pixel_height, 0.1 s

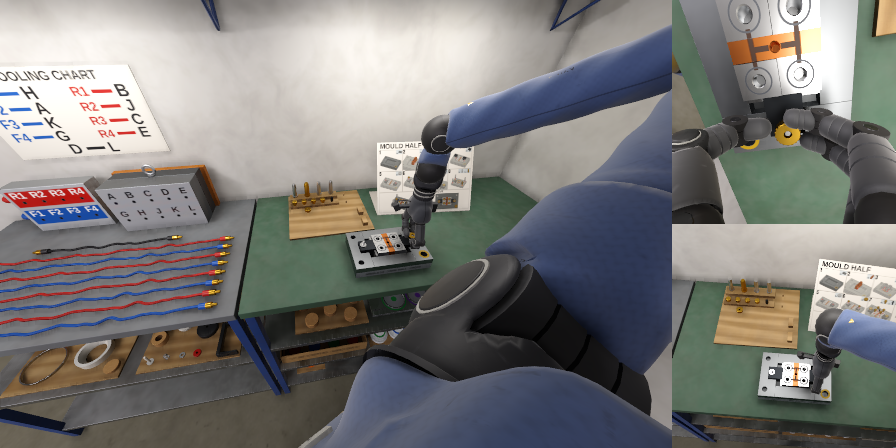R 259 542 559, 1 100 0, 4 0 100, 22, tips 0 -25 158, 15 9 154, -15 30 161. Base. Head -44 40. Camera 608, 0 65 76, 100 0 0

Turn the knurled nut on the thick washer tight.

R412237067500500501514t500497501i500528506m500498499 B500500500 E500500
